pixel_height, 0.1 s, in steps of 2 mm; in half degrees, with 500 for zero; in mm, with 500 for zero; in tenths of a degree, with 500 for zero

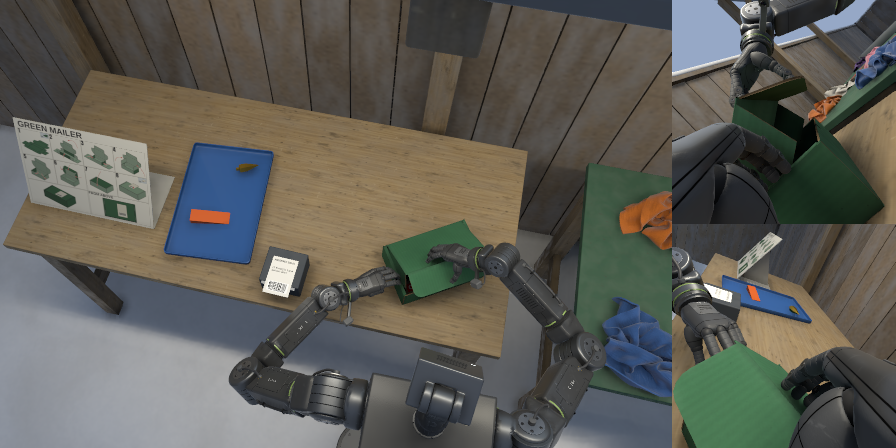R 247 1632 633, -31 94 -13, -72 -14 68, 71, tips 13 -2 104, 17 81 105, 3 81 106, -11 81 102, -24 82 89. L 108 1725 619, 57 78 26, -74 62 -25, 48, tips 13 -11 104, 18 -71 106, 4 -72 105, -11 -68 103, -23 -70 92. Base. Camera 2594, -2 90 43, 100 2 0

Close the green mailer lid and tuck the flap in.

R440268481500500500499t500500500i500499499m500500500r499499501l501501499 L389286432500501500485t500500500i500504500m500506501r500500500l500500500 B500500500
